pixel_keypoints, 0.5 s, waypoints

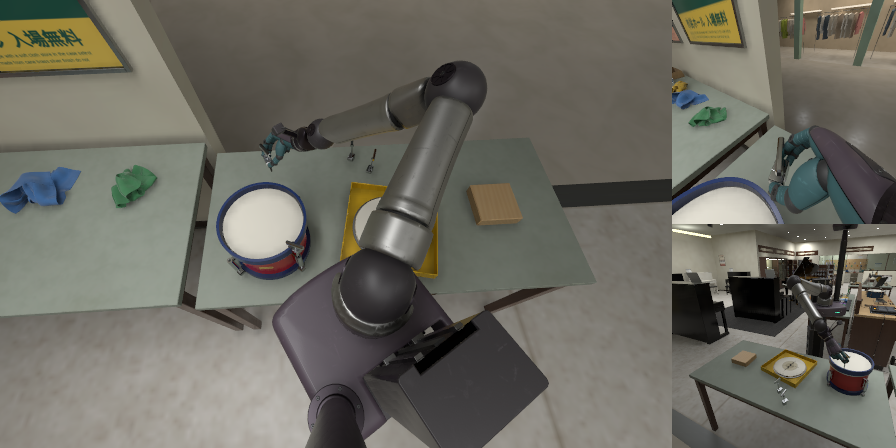R -208 -204 921, -56 58 59, -40 -81 43, 30, tips 16 24 124, 24 69 126, 6 69 125, -10 43 56, -22 42 51. Base. Head -33 63. Camera 1020, 0 -45 -90

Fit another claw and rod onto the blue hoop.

R398369491392426486385417476t502518496i499490498m500492498r500500500l501499501 B500500500 E502500
